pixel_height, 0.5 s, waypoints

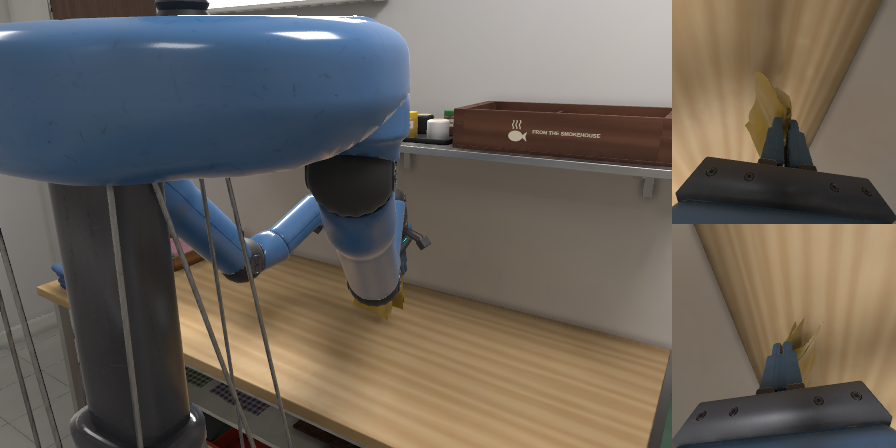R 157 538 1313, 17 91 38, -52 41 -75, 2. L 69 543 1377, 42 89 19, 54 -41 74, 9. Base. Camera 724, -1 30 95, 100 2 0

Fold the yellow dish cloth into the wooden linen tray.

R400260186508528491498 L372251182509526493494 B500500500
